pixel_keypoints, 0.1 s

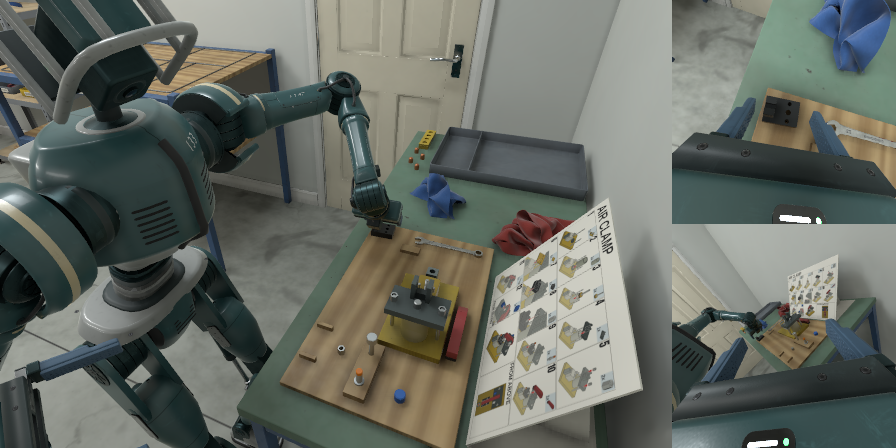R -224 183 424, 85 -28 45, 50 72 -49, 110. L 122 -14 1057, 24 21 95, 94 18 -28, 76. Base. Camera 1542, -3 -80 -60

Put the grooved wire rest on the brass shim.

R147850500 L540482520563503518529494518 B500500500
